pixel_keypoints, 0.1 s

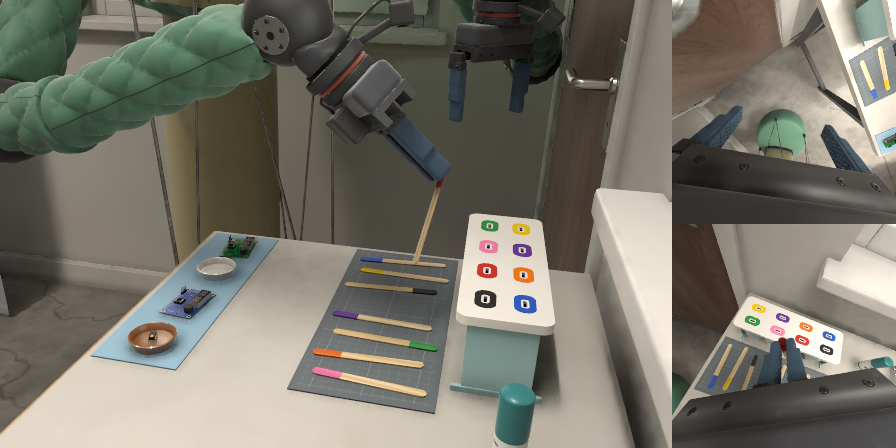R 101 -60 666, 71 67 22, 25 5 -97, 9. L 224 -171 945, -1 92 39, -86 19 -48, 110. Camera 382, 1 -92 -39

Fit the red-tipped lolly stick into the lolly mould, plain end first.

R520286483606400471613401476 L658201500616334500680320500
